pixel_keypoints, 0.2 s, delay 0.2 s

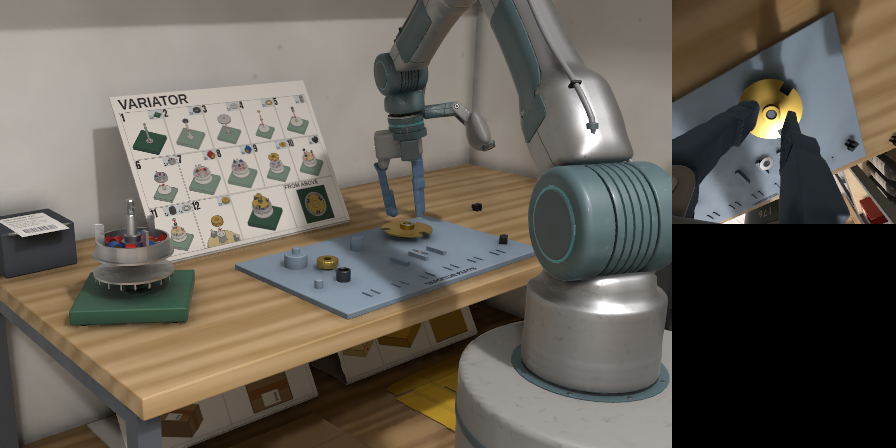R 144 -28 1505, 13 95 27, 99 -11 -7, 32. Base. Camera 460, 1 -96 -28

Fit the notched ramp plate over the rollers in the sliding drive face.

R570391501
